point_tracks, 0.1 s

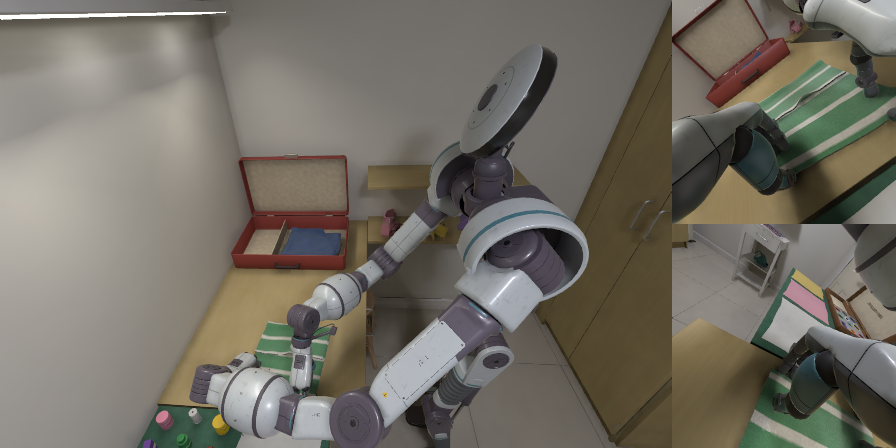R -97 554 1039, 5 82 57, -20 56 -80, 35, tips 21 30 153, 30 86 155, 6 86 154. L -290 541 1076, 7 79 61, -20 61 -77, 35, tips 21 -30 153, 30 -86 155, 6 -86 154. Base. Camera 1056, -6 -83 -56
0: (302.0, 370.0, 0.971)
1: (308.1, 382.1, 1.061)
2: (303.5, 398.6, 1.017)
3: (0.021, 0.030, 0.153)
4: (0.030, 0.086, 0.155)
5: (0.006, 0.086, 0.154)
10: (241.7, 362.6, 1.003)
11: (247.1, 389.0, 1.054)
12: (253.7, 373.0, 1.097)
13: (0.021, -0.030, 0.153)
14: (0.030, -0.086, 0.155)
15: (0.006, -0.086, 0.154)
base: (0.000, 0.000, 0.000)

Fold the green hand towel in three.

0: (302.2, 369.5, 0.976)
1: (308.1, 382.8, 1.063)
2: (304.2, 396.9, 1.024)
3: (0.021, 0.033, 0.153)
4: (0.030, 0.081, 0.155)
5: (0.006, 0.082, 0.154)
10: (242.0, 363.0, 1.006)
11: (248.9, 385.9, 1.067)
12: (253.1, 375.2, 1.095)
13: (0.022, -0.034, 0.153)
14: (0.030, -0.081, 0.155)
15: (0.006, -0.082, 0.154)
